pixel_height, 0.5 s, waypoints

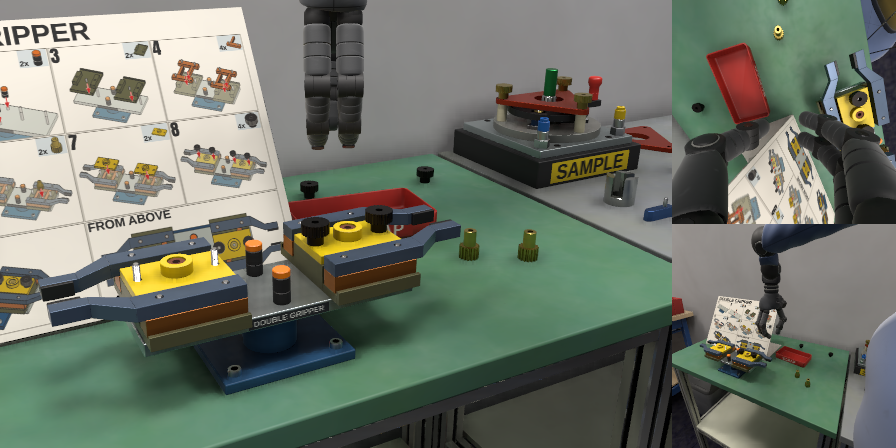R -3 195 763, 0 100 2, 3 2 -100, 37, tips 0 -31 177, 15 29 178, -15 29 179. Camera 362, 0 38 93, 100 0 0

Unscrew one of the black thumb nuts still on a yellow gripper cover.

R315175155499535500500t500500500i500500501m500500500
